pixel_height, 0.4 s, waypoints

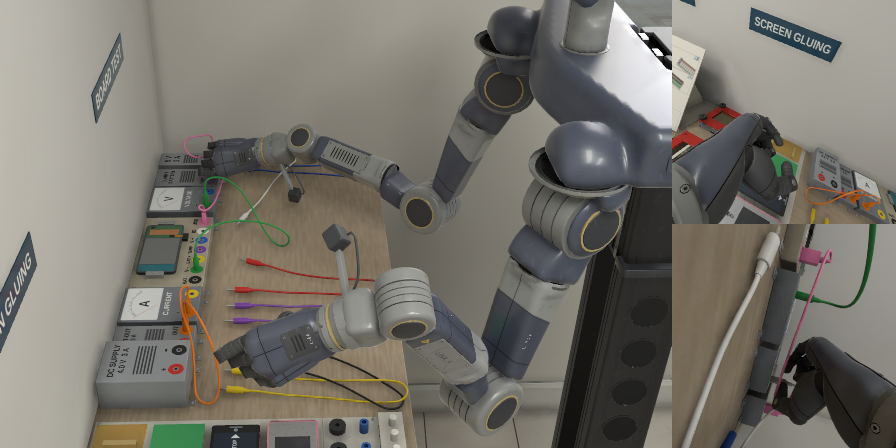R -261 950 1669, -58 43 70, -79 -8 -61, 6, tips 17 32 107, 18 62 108, 7 44 70, -10 41 63, -21 39 58. L -115 756 872, -52 59 62, 76 0 65, 14, tips 17 -27 106, 17 -68 108, 6 -44 74, -10 -40 66, -21 -39 60. Base. Camera 999, 0 55 84, 100 -1 0

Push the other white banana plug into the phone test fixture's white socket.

R214156075500500500504t500497499i499503500m500500504r500500503l500500502 L242341243500500500501t499500500i500500500m500500500r500500500l500500500 B500500500
